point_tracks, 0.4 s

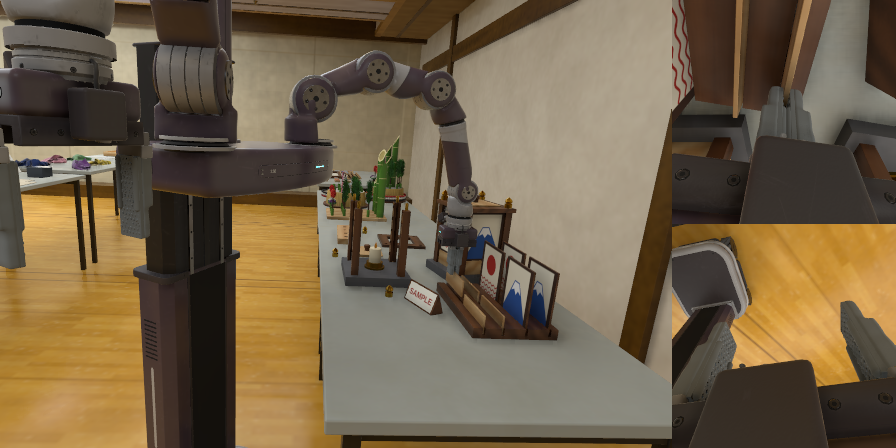R -211 9 339, -6 97 22, -44 17 -88, 94. L 329 128 1159, -5 97 22, -100 -4 -6, 4. Base. Camera 443, 5 -97 -22
0: (65.3, 80.0, 0.312)
1: (138.2, 221.7, 0.389)
2: (-2.6, 249.4, 0.288)
10: (457.1, 227.0, 1.132)
11: (448.0, 268.3, 1.158)
12: (456.3, 268.6, 1.159)
base: (0.000, 0.000, 0.000)

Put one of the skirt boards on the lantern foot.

0: (64.0, 80.2, 0.312)
1: (137.3, 221.9, 0.388)
2: (-3.9, 249.8, 0.288)
10: (450.8, 195.4, 1.153)
11: (442.6, 236.8, 1.178)
12: (449.5, 237.0, 1.180)
